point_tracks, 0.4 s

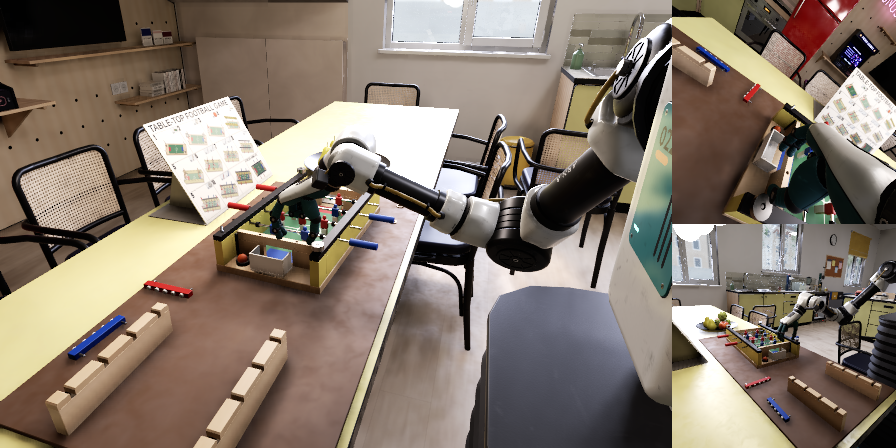R -79 23 884, -5 89 46, -92 -22 33, 50, tips 16 17 124, 24 82 125, 6 82 125, -10 40 66, -21 39 59. Base. Camera 1286, 0 -90 -45
0: (296.4, 179.4, 0.829)
1: (311.4, 238.6, 0.873)
2: (280.7, 230.6, 0.895)
3: (0.016, 0.017, 0.124)
4: (0.024, 0.082, 0.125)
5: (0.006, 0.082, 0.125)
6: (-0.010, 0.040, 0.066)
7: (-0.021, 0.039, 0.059)
base: (0.000, 0.000, 0.000)

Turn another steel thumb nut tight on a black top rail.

0: (307.1, 181.2, 0.823)
1: (323.0, 241.1, 0.866)
2: (289.1, 232.3, 0.891)
3: (0.012, 0.011, 0.124)
6: (-0.010, 0.040, 0.065)
